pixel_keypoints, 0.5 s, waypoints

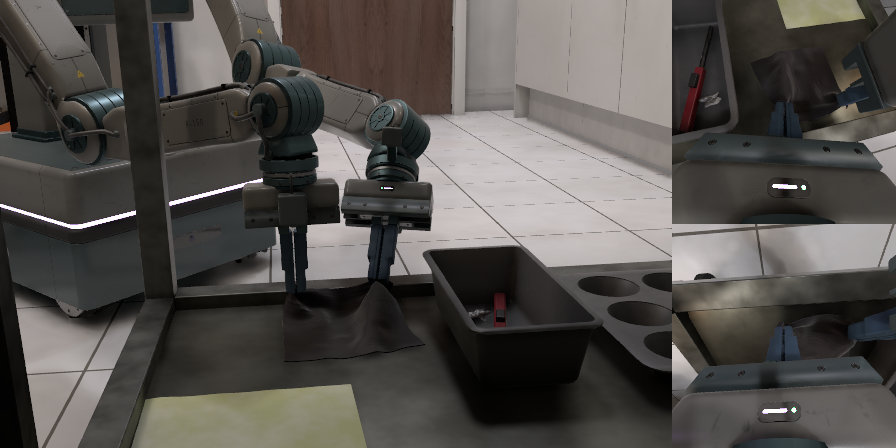R -49 70 897, 4 98 20, 99 -6 9, 2. L 53 61 906, -15 89 -44, -98 -6 21, 2. Camera 354, -3 -96 -27

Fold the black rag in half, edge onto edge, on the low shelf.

R450396502446545501467542501 L557407501531528503551532501
